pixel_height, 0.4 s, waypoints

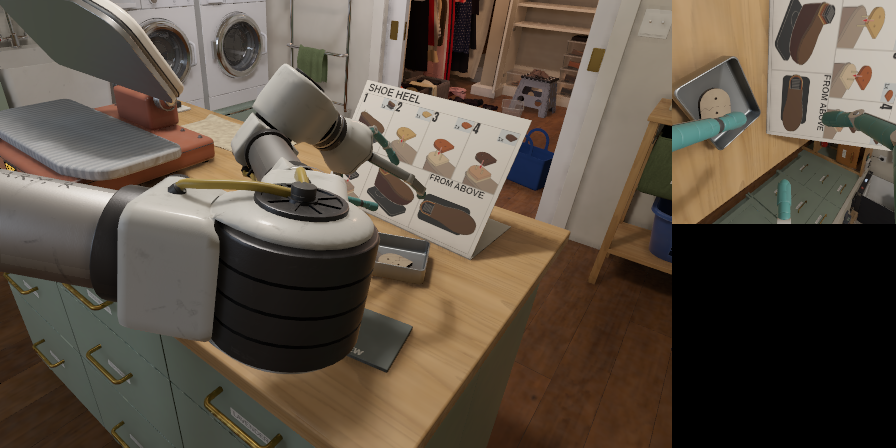R 119 361 749, 58 64 50, 70 -71 10, 90, tips 0 -51 199, 44 26 199, -44 26 199. Base. Camera 543, 2 51 86, 100 -4 0

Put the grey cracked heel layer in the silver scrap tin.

done
